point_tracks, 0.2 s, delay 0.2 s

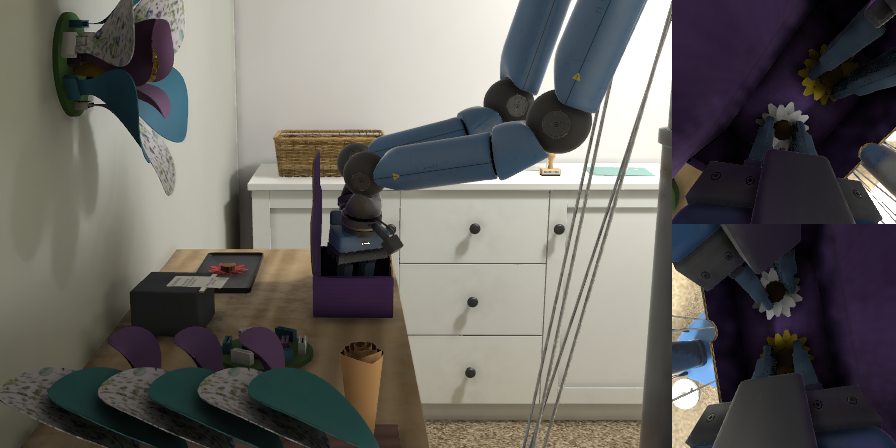R 36 99 1625, -2 97 -24, -100 -1 4, 27. L 30 120 1538, -9 91 41, 90 -10 42, 29. Base. Camera 1253, 0 -98 -21
0: (354.8, 213.6, 1.654)
1: (366.7, 276.2, 1.624)
2: (341.6, 276.0, 1.626)
10: (358.8, 229.5, 1.489)
11: (364.3, 289.4, 1.548)
12: (339.6, 293.1, 1.528)
base: (0.000, 0.000, 0.000)

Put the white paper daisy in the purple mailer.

0: (354.8, 213.7, 1.654)
1: (369.6, 276.4, 1.624)
2: (338.5, 276.1, 1.626)
10: (358.7, 229.3, 1.488)
11: (366.4, 289.0, 1.550)
12: (336.9, 293.4, 1.525)
